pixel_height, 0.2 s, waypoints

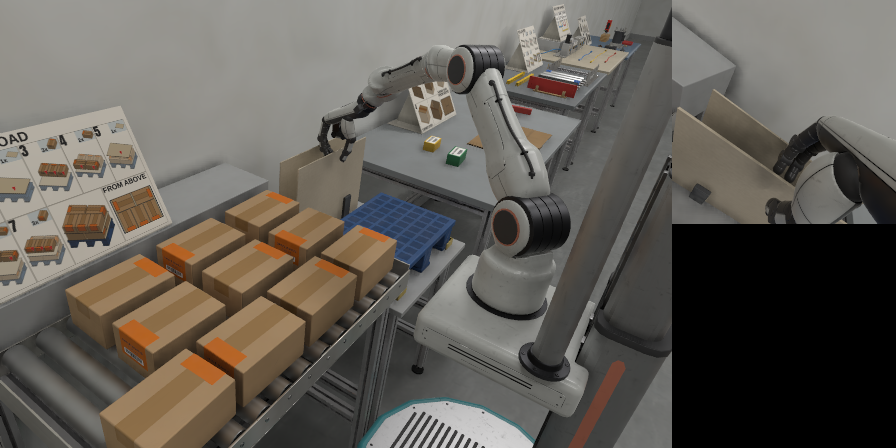R 55 630 1513, 0 100 1, -83 -1 56, 34, tips 22 39 176, 34 94 178, 9 94 178, -14 57 94, -30 56 85. Base. Camera 816, 5 51 86, 100 -9 0

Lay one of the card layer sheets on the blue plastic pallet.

R335153185500500500492t500504500i500495500m500496500r500500500l500500500 B500500500
